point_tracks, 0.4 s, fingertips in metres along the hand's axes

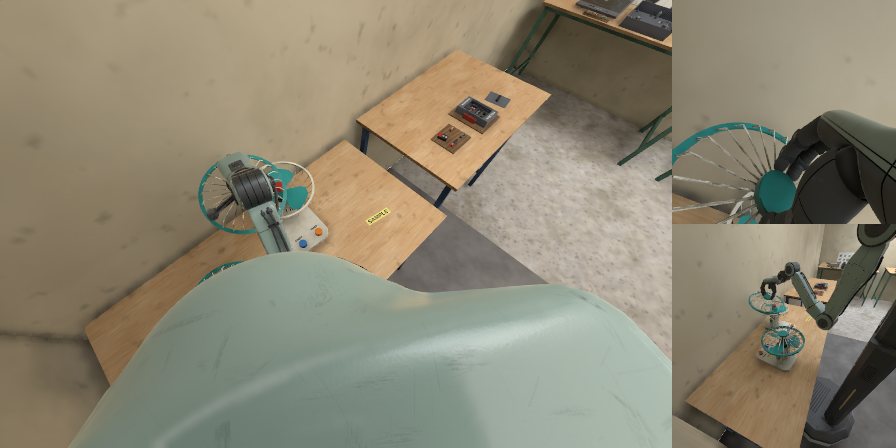R -283 -112 747, -15 23 96, -51 -85 13, 48, tips 19 21 149, 31 88 150, 8 89 150, -13 52 68. Base. Camera 975, 0 -46 -89
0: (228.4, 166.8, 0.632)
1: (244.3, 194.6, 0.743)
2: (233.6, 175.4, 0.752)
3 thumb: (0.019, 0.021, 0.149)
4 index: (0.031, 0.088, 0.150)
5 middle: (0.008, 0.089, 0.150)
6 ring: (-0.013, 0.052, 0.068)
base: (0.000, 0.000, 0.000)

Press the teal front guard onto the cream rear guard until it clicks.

0: (253.8, 147.2, 0.703)
1: (266.1, 178.9, 0.803)
2: (261.4, 165.9, 0.822)
3 thumb: (0.021, 0.041, 0.146)
4 index: (0.030, 0.077, 0.148)
5 middle: (0.008, 0.082, 0.148)
